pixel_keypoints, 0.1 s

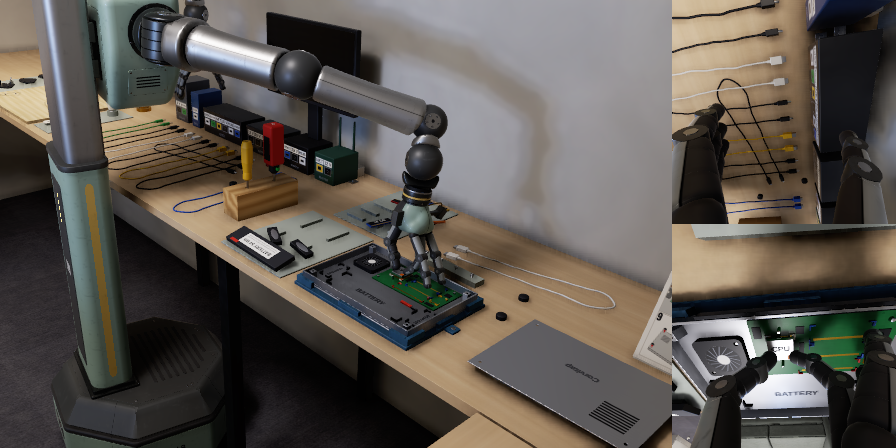R 142 90 1491, -16 93 33, 66 35 -66, 13, tips 0 -17 145, 23 91 139, 0 14 146, -23 90 138. L -444 -446 2280, -2 90 43, 87 -20 46, 126, tips 0 76 145, 23 -74 147, 0 -74 147, -23 -74 147. Base. Camera 1532, 2 -91 -42

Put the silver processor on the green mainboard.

R576485500561560497569565503t500502499i500500500m500497499r500500500 L362241500 B500500500
